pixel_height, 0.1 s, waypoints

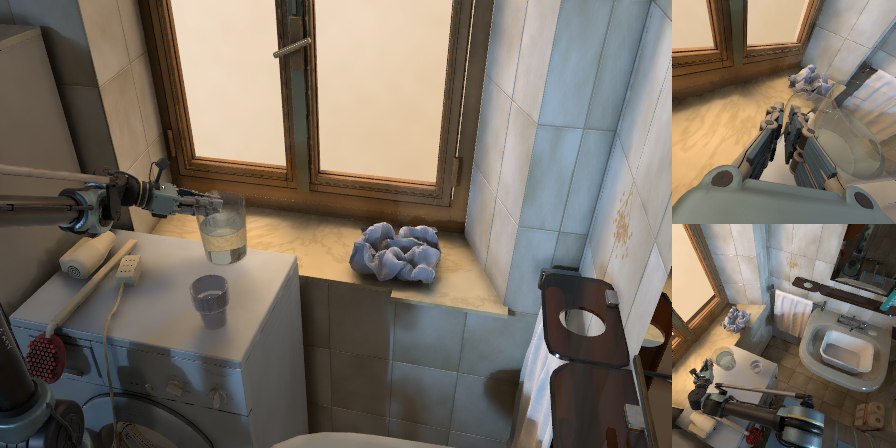R -323 751 1242, 85 41 34, 40 -5 -92, 10. Camera 880, -1 55 84, 100 1 0

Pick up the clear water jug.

R209204135499500500490
